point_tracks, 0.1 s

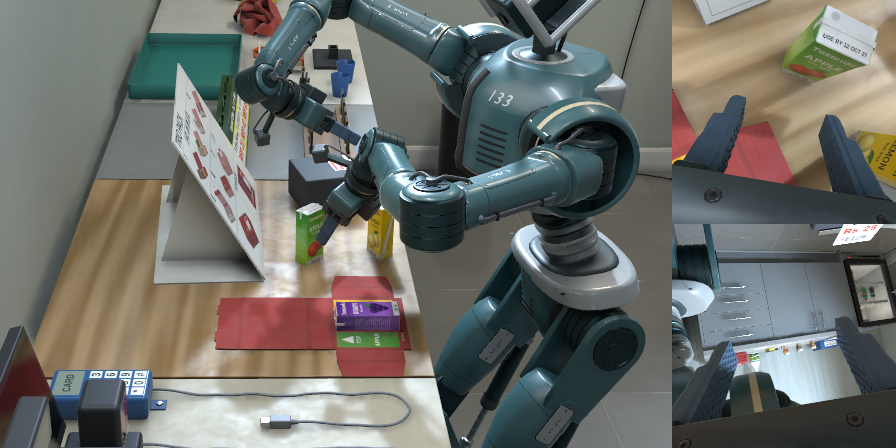R 9 -173 2057, 70 34 63, -50 -39 77, 76. L -3 6 1906, -37 59 72, 56 -48 68, 57. Base. Camera 932, 3 -90 -43
0: (293.3, 103.3, 1.982)
1: (353.5, 138.0, 2.020)
2: (327.2, 121.3, 2.094)
10: (360.2, 183.6, 1.819)
11: (345.7, 216.0, 1.932)
12: (320.6, 237.6, 1.879)
base: (0.000, 0.000, 0.000)

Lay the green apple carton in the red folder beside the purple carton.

0: (293.2, 103.6, 1.982)
1: (353.5, 138.2, 2.020)
2: (327.1, 121.4, 2.094)
10: (367.7, 181.8, 1.842)
11: (344.4, 208.1, 1.955)
12: (316.2, 223.9, 1.901)
